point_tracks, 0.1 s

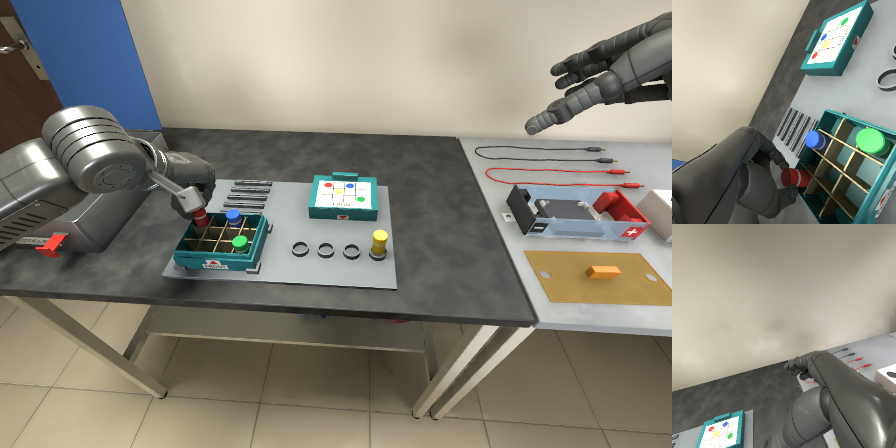R 228 -135 310, -55 12 83, 58 -66 48, 96, tips 15 -12 123, 21 106 124, 4 106 125, -13 107 122, -28 104 102. L -252 -30 536, -26 57 78, -41 67 -62, 10, tips 15 -29 124, 15 -64 125, 7 -45 63, -10 -42 56, -22 -42 50. Camera 438, 0 -70 -71
0: (747.6, 13.6, 0.211)
1: (538.8, 122.0, 0.283)
2: (564.4, 71.1, 0.338)
3: (0.015, -0.012, 0.123)
4: (0.021, 0.106, 0.124)
5: (0.004, 0.106, 0.125)
6: (-0.013, 0.107, 0.122)
7: (-0.028, 0.104, 0.102)
10: (187.3, 157.1, 0.443)
11: (190.2, 211.9, 0.527)
12: (202.0, 201.3, 0.546)
13: (0.015, -0.029, 0.124)
14: (0.015, -0.064, 0.125)
15: (0.007, -0.045, 0.063)
16: (-0.010, -0.042, 0.056)
17: (-0.022, -0.042, 0.050)

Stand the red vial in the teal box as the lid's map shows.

0: (747.5, 13.7, 0.211)
1: (538.8, 121.9, 0.283)
2: (564.3, 71.2, 0.338)
10: (190.1, 163.1, 0.451)
11: (194.5, 214.1, 0.539)
12: (202.1, 207.1, 0.551)
13: (0.016, -0.038, 0.121)
14: (0.017, -0.055, 0.122)
15: (0.007, -0.045, 0.062)
